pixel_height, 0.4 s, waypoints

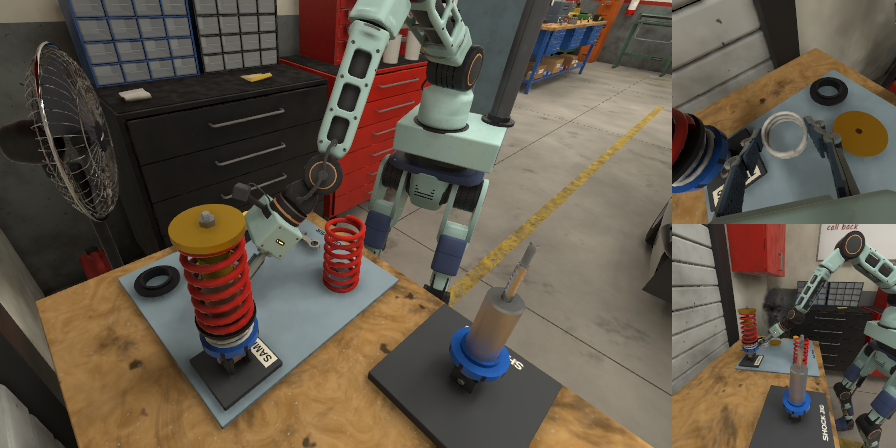R -194 469 438, -67 68 -30, -40 1 91, 70. Base. Camera 552, 3 59 81, 100 -5 0

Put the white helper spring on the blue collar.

R277252171500488500491 B500500500
